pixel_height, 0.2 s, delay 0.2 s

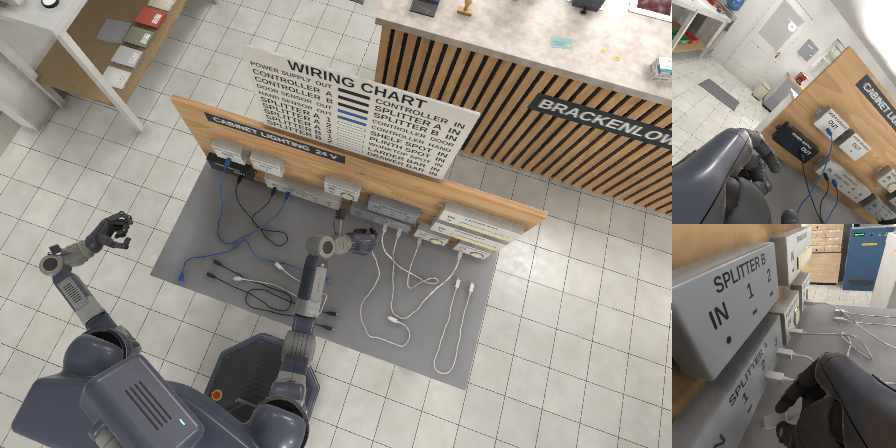R 112 1318 414, 21 77 61, 94 0 -33, 0, tips 6 38 123, 16 58 125, 7 45 63, -10 43 56, -22 42 51. L -627 1223 378, 99 14 1, 1 0 -100, 25, tips 16 -19 107, 17 -74 108, 6 -44 74, -10 -40 66, -21 -39 60. Base. Camera 1402, 0 95 31, 100 0 0

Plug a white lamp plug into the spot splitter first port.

R365233076500502500500t508524490i505477489m500500500r500500500l501499501 L132230180500500500500t500500500i500500500m500500500r500500499l500500499 B500500500
